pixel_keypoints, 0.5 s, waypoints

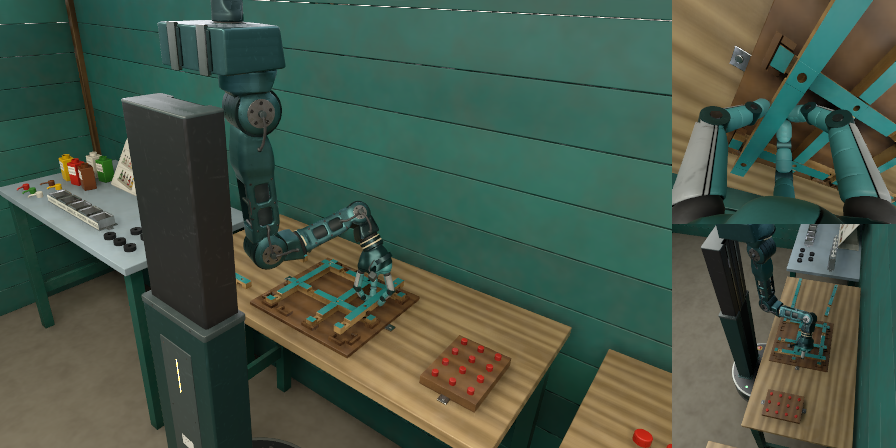R 102 205 1400, -3 91 42, -78 -28 55, 17, tips 0 -27 152, 11 6 148, -10 6 149. Base. Camera 836, 2 -90 -43

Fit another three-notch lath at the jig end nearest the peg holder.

R538555502539612505532608499t500528485i500486497m504485494 B500500500
